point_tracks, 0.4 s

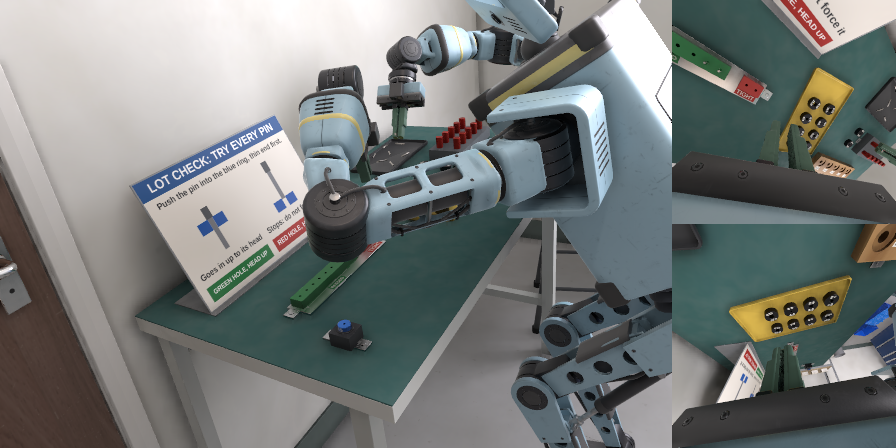R 154 -223 1366, -8 98 -16, 91 1 -42, 3. L 62 -105 1152, 25 69 67, 12 -71 69, 12. Base. Camera 575, -16 -89 -44
0: (400.6, 86.3, 1.386)
1: (393.1, 132.7, 1.371)
2: (402.0, 132.1, 1.361)
10: (351.4, 125.0, 1.072)
11: (365.4, 167.1, 1.164)
12: (364.0, 177.3, 1.141)
base: (0.000, 0.000, 0.000)

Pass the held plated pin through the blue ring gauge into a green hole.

0: (413.1, 96.9, 1.345)
1: (404.3, 140.6, 1.307)
2: (412.7, 140.3, 1.300)
10: (373.9, 101.4, 1.103)
11: (388.4, 132.2, 1.210)
12: (386.9, 144.2, 1.195)
